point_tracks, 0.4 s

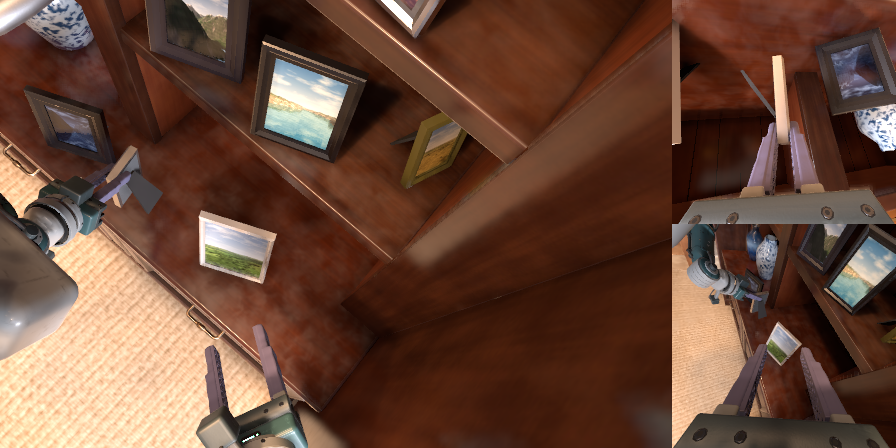R -108 135 573, -30 -53 79, 91 -40 8, 45. L -357 -81 856, 19 -48 86, -88 -48 -7, 14. Camera 1048, 17 -29 -94
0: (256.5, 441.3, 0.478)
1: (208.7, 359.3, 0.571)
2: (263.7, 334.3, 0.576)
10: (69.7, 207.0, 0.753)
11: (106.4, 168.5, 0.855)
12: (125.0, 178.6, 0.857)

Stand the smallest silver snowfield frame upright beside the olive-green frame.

0: (256.6, 441.1, 0.478)
1: (208.8, 359.1, 0.571)
2: (263.8, 334.1, 0.576)
10: (57.9, 217.0, 0.708)
11: (123.6, 203.0, 0.818)
12: (131.9, 210.7, 0.812)
